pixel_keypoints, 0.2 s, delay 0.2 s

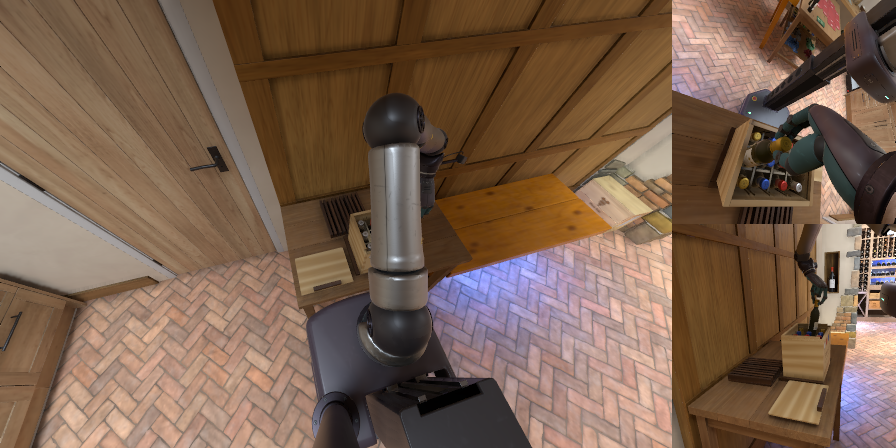R 291 -54 822, -5 40 91, 0 91 -40, 15, tips 15 31 124, 24 61 125, 6 61 125, -10 43 56, -22 41 51. Base. Camera 992, 0 -55 -84

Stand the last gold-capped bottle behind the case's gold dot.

R590444524577471513579478518t504528489i497484494m500487494r500500500l500500500 B500500500
